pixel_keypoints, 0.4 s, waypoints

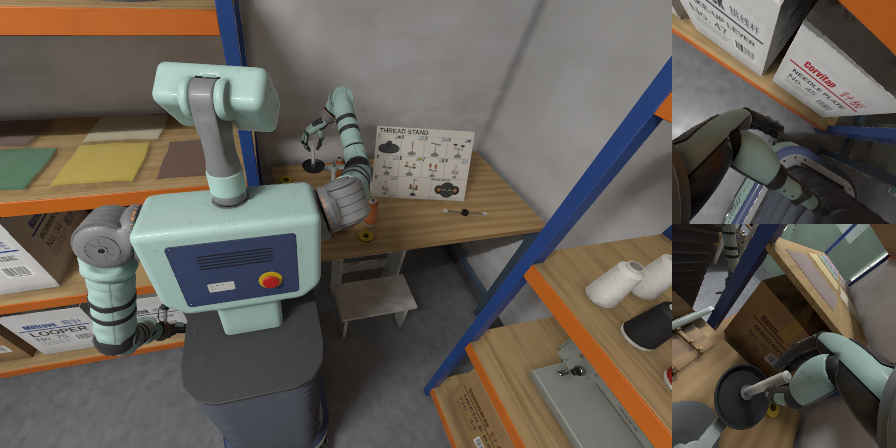R -85 -288 1185, -6 71 71, -97 12 -20, 21, tips 12 23 105, 20 56 105, 6 56 105. L -534 396 1196, 84 16 52, 54 -33 -78, 81, tips 13 10 103, 18 -89 104, 3 -89 105. Base. Camera 1657, 6 -71 -70

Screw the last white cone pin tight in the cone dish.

R477340500481384499473386500t500505500i500498500m500497500 L325654500363652500358654500 B500500500
